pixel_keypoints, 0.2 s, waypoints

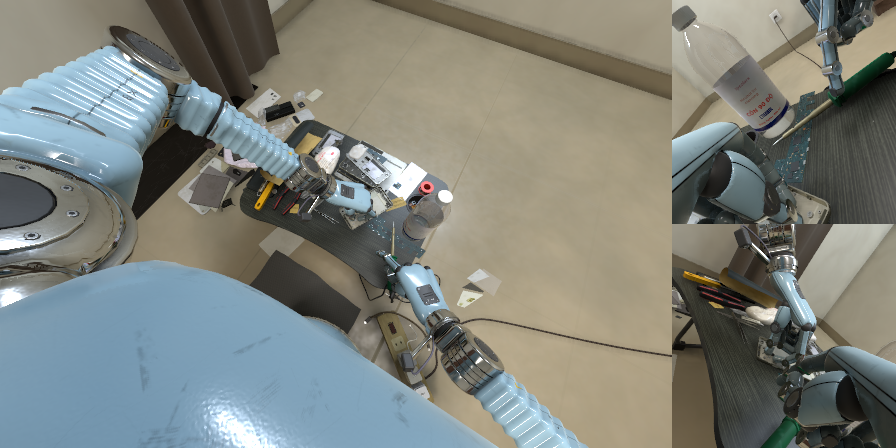R 148 145 588, -11 34 93, -23 -92 31, 0, tips 34 119 86, 32 166 127, 6 63 69, -9 58 62, -21 58 56. L 66 -20 688, -8 37 93, -100 -8 -5, 0, tips 18 -76 127, 17 -97 127, 7 -71 82, -9 -63 71, -20 -60 63. Camera 924, 0 -36 -93

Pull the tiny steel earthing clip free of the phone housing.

R575572500t500500501i500500500m500500500r500500501l501500500 L528461507517489506524489506t499493497i503513498m500502497r499500499l500500498
